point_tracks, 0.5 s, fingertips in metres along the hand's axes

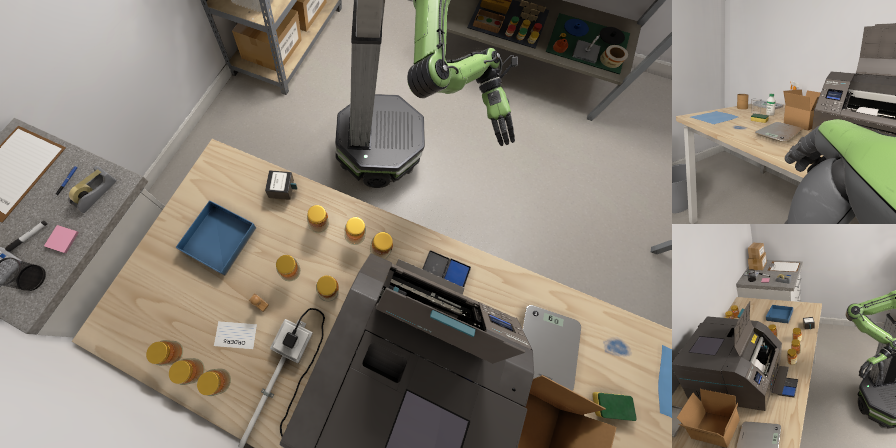R 562 -314 1149, 51 58 63, -14 78 -61, 96, tips 15 -13 123, 21 106 124, 4 106 125, -12 107 122. Base. Camera 1172, -2 -35 -94
0: (498.6, 97.9, 1.073)
1: (503.7, 116.8, 1.184)
2: (509.4, 138.6, 1.114)
3 thumb: (0.015, -0.013, 0.123)
4 index: (0.021, 0.106, 0.124)
5 middle: (0.004, 0.106, 0.125)
6 ring: (-0.012, 0.107, 0.122)
base: (0.000, 0.000, 0.000)

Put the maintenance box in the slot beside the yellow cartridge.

0: (498.7, 98.2, 1.074)
1: (503.8, 117.2, 1.185)
2: (509.3, 139.0, 1.114)
base: (0.126, -0.016, -0.257)
